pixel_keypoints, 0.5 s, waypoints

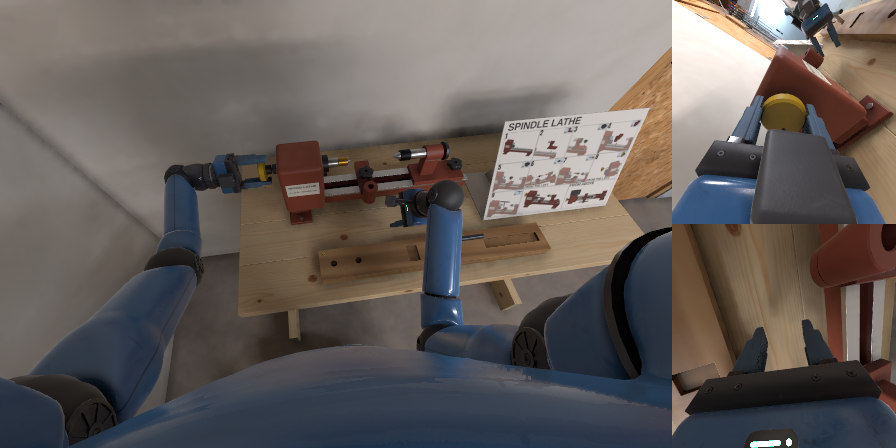R 174 -28 837, -32 15 94, -13 -99 11, 50. L -193 -147 766, 99 -12 7, 5 77 64, 57. Base. Camera 1533, 0 -50 -86

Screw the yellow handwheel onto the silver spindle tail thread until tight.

R581472501 L384426501432439505426396496
